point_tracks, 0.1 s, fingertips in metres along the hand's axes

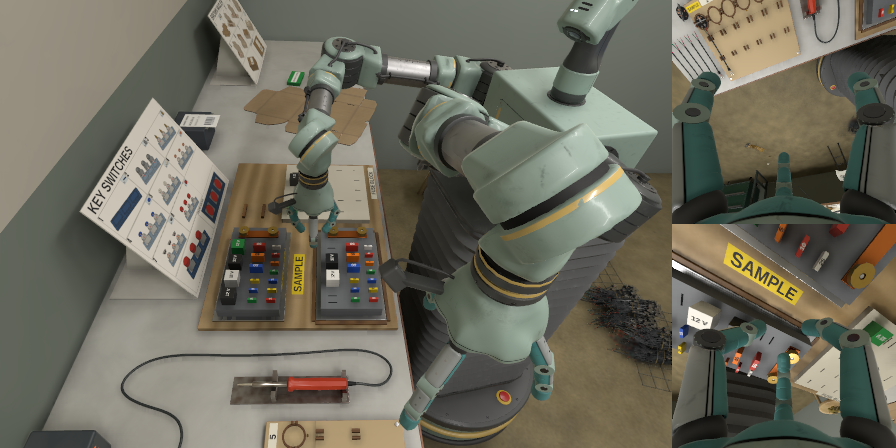R -52 19 918, -4 71 70, -3 -70 71, 47, tips 0 -31 146, 27 16 146, -27 15 146. L 133 150 428, -3 71 70, -21 -69 69, 142, tips 0 82 147, 71 -41 147, -71 -41 147. Base. Camera 754, 4 -72 -70
0: (312.4, 191.1, 0.834)
1: (312.3, 242.1, 0.895)
2: (312.5, 221.2, 0.942)
3 thumb: (0.000, -0.031, 0.146)
4 index: (0.027, 0.016, 0.146)
5 middle: (-0.027, 0.015, 0.146)
10: (494.3, 297.6, 0.344)
11: (430.9, 300.7, 0.484)
12: (496.2, 444.5, 0.372)
13 thumb: (0.000, 0.082, 0.147)
14 index: (0.071, -0.041, 0.147)
15 middle: (-0.071, -0.041, 0.147)
base: (0.000, 0.000, 0.000)

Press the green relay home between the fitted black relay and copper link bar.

0: (300.6, 172.1, 0.880)
1: (301.3, 222.0, 0.940)
2: (302.2, 202.7, 0.988)
3 thumb: (0.000, -0.032, 0.146)
4 index: (0.027, 0.015, 0.146)
5 middle: (-0.027, 0.016, 0.146)
10: (494.5, 297.2, 0.344)
11: (431.1, 300.6, 0.484)
12: (496.5, 444.2, 0.372)
